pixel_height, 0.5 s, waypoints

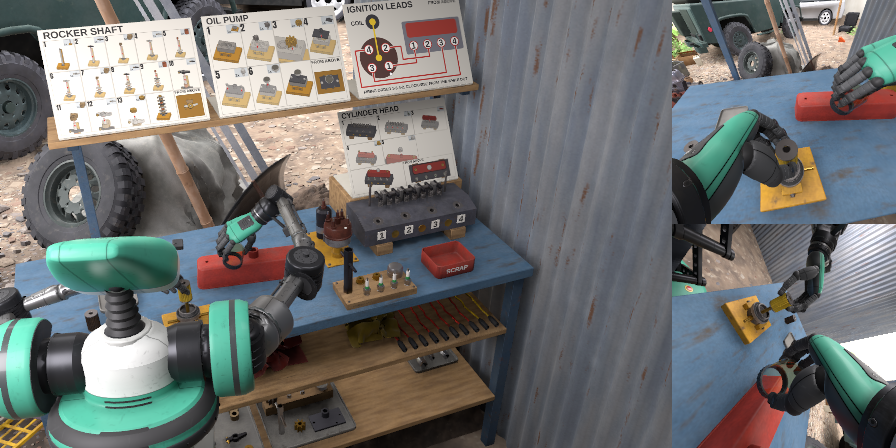R -296 1033 1572, -31 92 25, -80 -10 -60, 49, tips 15 13 124, 21 77 125, 4 77 125, -13 71 122, -28 73 109. L -417 1036 1418, 46 84 27, 51 0 -86, 30, tips 15 -24 124, 21 -68 126, 3 -68 125, -12 -63 122, -28 -64 109. Base. Camera 1186, 0 51 86, 100 0 0

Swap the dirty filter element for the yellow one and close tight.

R234253153500500500485t501514498i499494499m501493498r500500500l500500500 L184296114500500500485t500489498i500507499m500504499r500499500l500500500 B500500500
